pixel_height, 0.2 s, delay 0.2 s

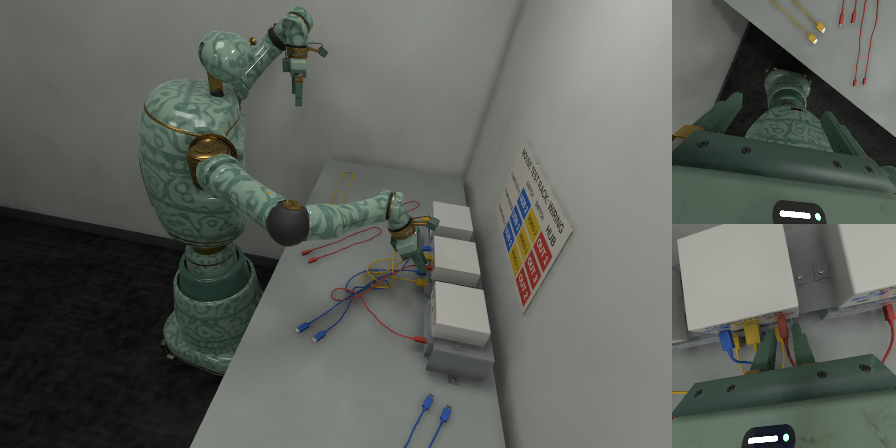R 289 681 737, 56 82 -10, -19 0 -98, 23. L -100 400 1209, 0 100 0, 18 0 -98, 110. Base. Camera 793, 4 60 80, 100 -7 0

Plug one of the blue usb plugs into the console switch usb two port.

R419260122500500500500 L296095393
